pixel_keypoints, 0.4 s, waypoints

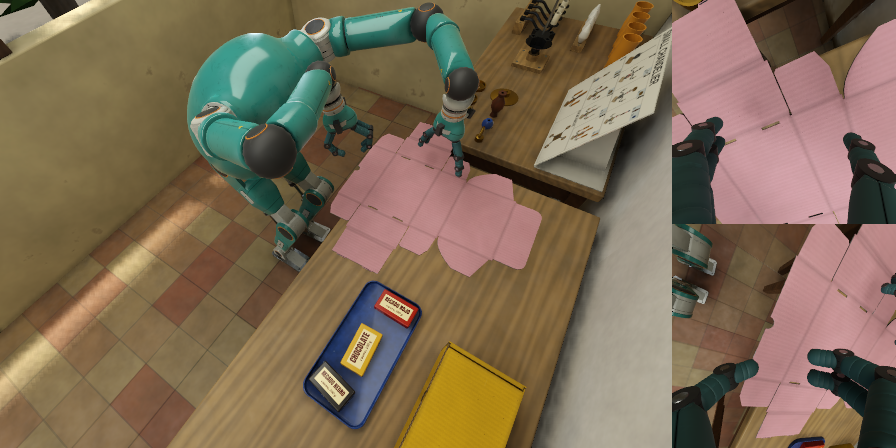R 52 -206 945, 38 58 72, 92 -17 -35, 48, tips 0 -35 135, 12 30 131, -12 30 131. L 303 -197 960, 6 53 85, 53 70 -48, 126, tips 0 75 145, 12 -74 147, -12 -74 147. Base. Camera 785, -6 -53 -84

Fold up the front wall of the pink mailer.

R505341542514393535531390526t500502495i500501500m500501500 L613372491627437498583400486 B500500500
